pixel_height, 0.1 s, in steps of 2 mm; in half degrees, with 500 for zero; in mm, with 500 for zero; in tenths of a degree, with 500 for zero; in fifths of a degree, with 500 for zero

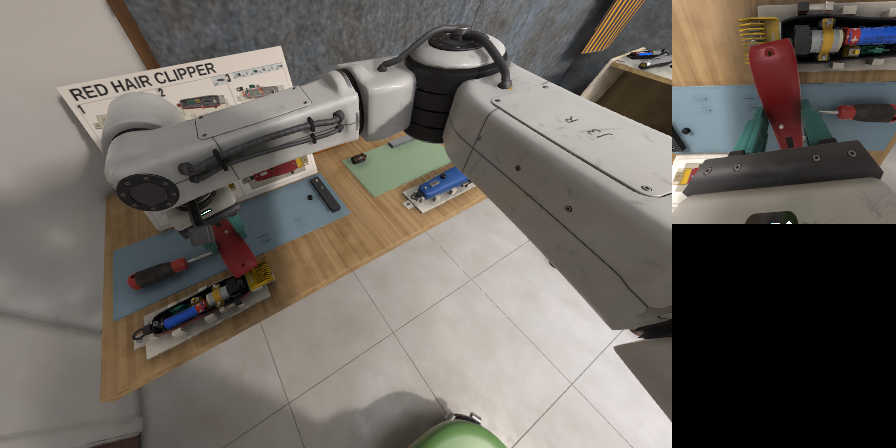R -214 379 235, 0 100 0, -78 0 -63, 47. Base. Head -28 54. Camera 1300, 0 81 58, 100 0 0

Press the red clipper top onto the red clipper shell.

R215254460500448500491 B500500500
